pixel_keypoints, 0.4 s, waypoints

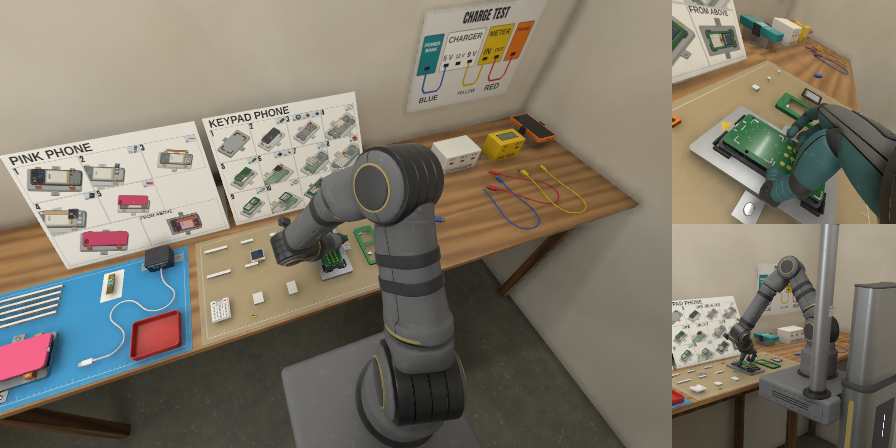R -23 63 807, -12 31 94, 94 -28 21, 28, tips 13 12 91, 13 67 92, 6 38 54. Base. Camera 692, 0 -62 -78

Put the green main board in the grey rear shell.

R495517505481539504500531506t499498500i500502500m500500500
